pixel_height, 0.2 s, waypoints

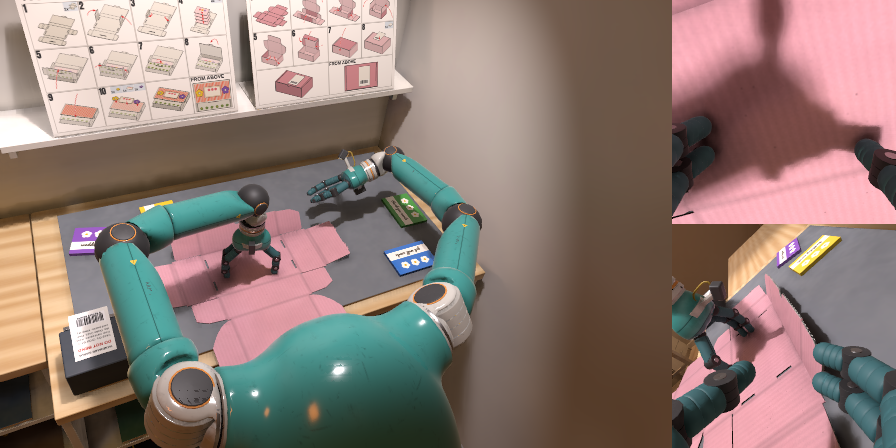R 61 908 1042, -85 36 -38, -14 55 82, 40, tips 0 -29 145, 12 28 147, -12 28 147. L -90 996 843, -1 100 0, 99 1 12, 100, tips 0 59 145, 12 -58 147, -12 -58 147. Base. Camera 1024, 9 69 72, 99 -13 0

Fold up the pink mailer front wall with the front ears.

R331197133487507487510t500495500i500505500m500505500 L248265032500494499501t500501500i500503501m500498501 B500500500
